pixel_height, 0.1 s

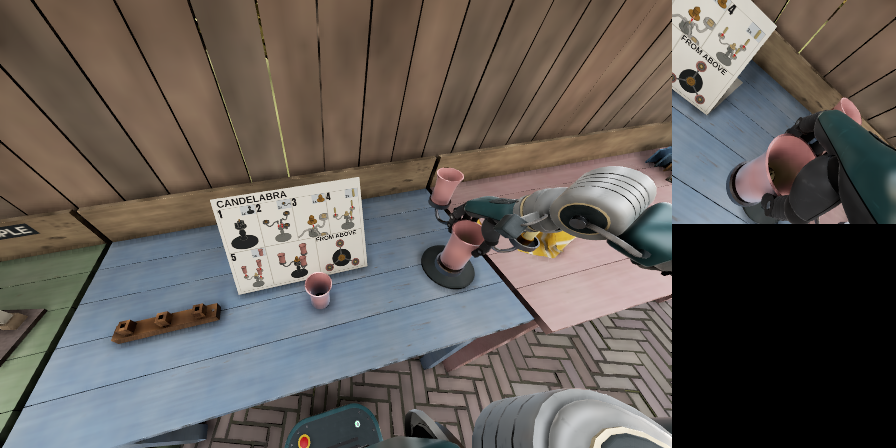R 281 383 305, 1 100 2, -32 -1 95, 54, tips 15 14 124, 21 82 125, 4 83 125, -13 76 121, -28 78 109. Base. Camera 662, 0 74 68, 100 0 0

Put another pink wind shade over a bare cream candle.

R465239278500500500485t501522497i499485498m500491499r501497499l500500500 B500500500
